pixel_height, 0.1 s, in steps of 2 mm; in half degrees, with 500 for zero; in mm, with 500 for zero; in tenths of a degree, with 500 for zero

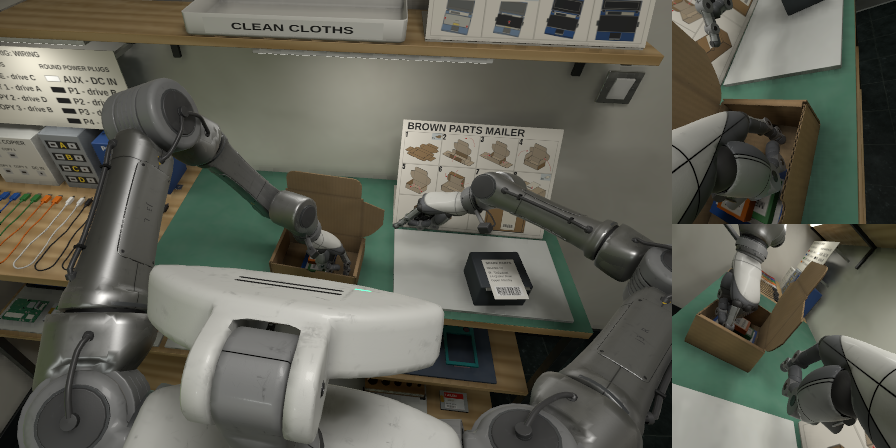R 215 721 710, -20 97 10, -89 -22 40, 0, tips 27 85 103, 31 115 134, 5 44 70, -10 41 63. L -38 790 627, -23 96 -15, -81 -28 -51, 0, tips 27 -85 102, 31 -119 130, 5 -43 71, -10 -41 64. Base. Camera 1661, 0 70 72, 100 0 0

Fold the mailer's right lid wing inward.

R420231469500500500500t500501500i500504497m500500500r500500500 L319277431498500504500t500500500i499501501m500500499r500500500 B500500500
